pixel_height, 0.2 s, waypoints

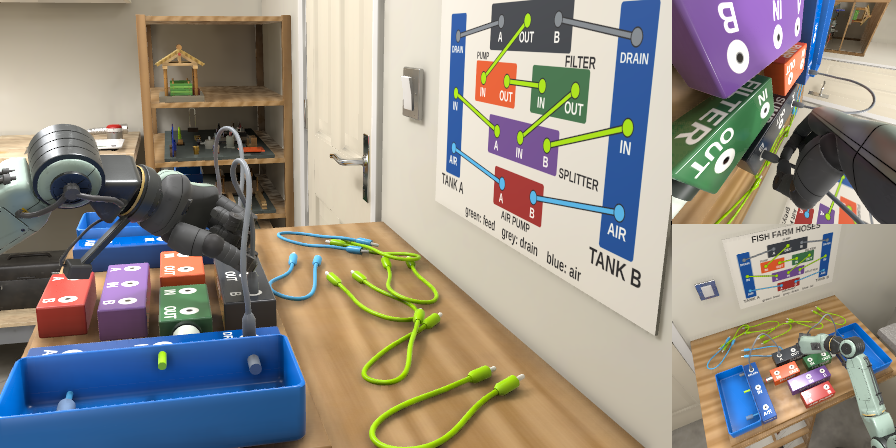R -96 277 862, 87 49 -3, -3 11 99, 0, tips 23 45 129, 25 62 130, 9 54 76, -13 51 67. Base. Camera 371, 0 25 97, 100 0 0

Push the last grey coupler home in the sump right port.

R258272083499500502500t504525484i506477483m500500500r500499500 B500500500
